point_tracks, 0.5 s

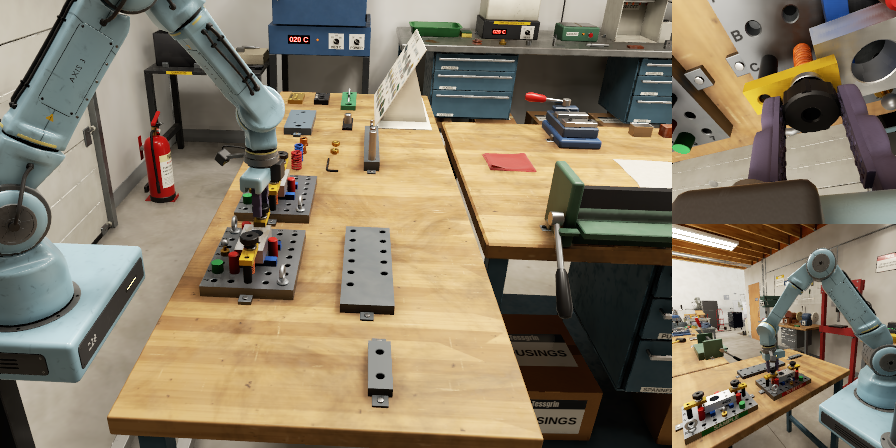R -149 -43 1209, -2 89 46, -19 44 -88, 33. Base. Camera 600, 2 -89 -45
0: (260.2, 146.5, 1.154)
1: (265.9, 196.7, 1.232)
2: (258.3, 207.4, 1.186)
base: (0.000, 0.000, 0.000)

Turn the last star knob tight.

0: (266.2, 148.3, 1.143)
1: (273.2, 203.8, 1.200)
2: (262.9, 204.7, 1.195)
